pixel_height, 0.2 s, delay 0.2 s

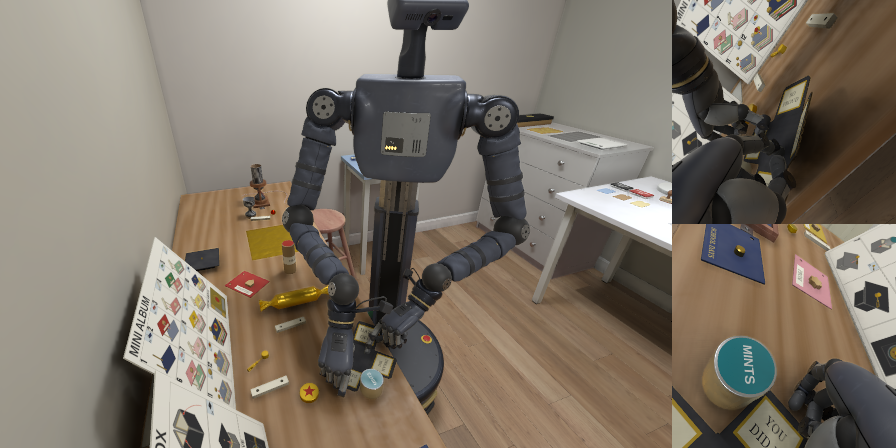R 18 713 502, 1 100 4, -14 5 -99, 27, tips 16 18 106, 16 76 107, 6 44 74, -10 40 66, -21 39 60. L 144 709 587, -5 95 -30, 93 15 33, 0, tips 33 -78 95, 28 -111 120, 5 -40 64, -10 -37 59, -22 -37 55. Base. Camera 711, 0 49 87, 100 0 0

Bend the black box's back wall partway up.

R344375001500500500499t500500500i500500500m500500499r500501500l500500500 L391349000501499499500t500500500i502502501m500500501r500500500l500500500 B500500500
